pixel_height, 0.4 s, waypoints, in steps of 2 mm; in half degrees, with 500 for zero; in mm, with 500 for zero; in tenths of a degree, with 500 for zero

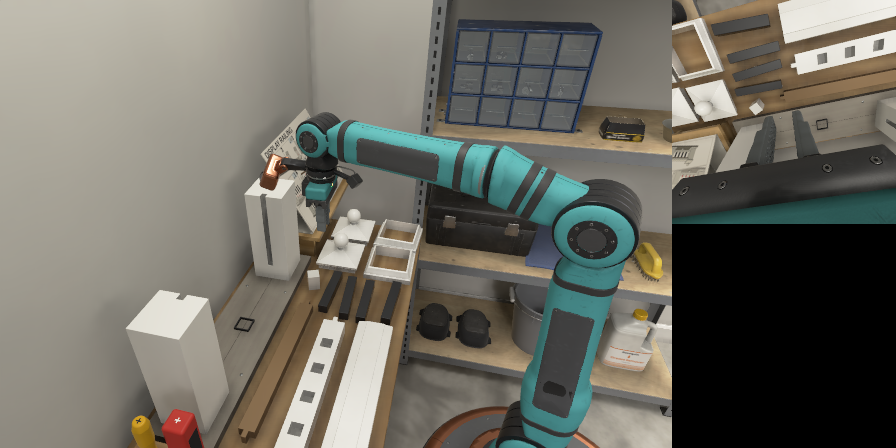R -38 587 910, 0 100 -1, -24 -1 -97, 22. Base. Camera 1637, -1 54 84, 100 1 0

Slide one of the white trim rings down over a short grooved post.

R362220489501441500500 B500500500
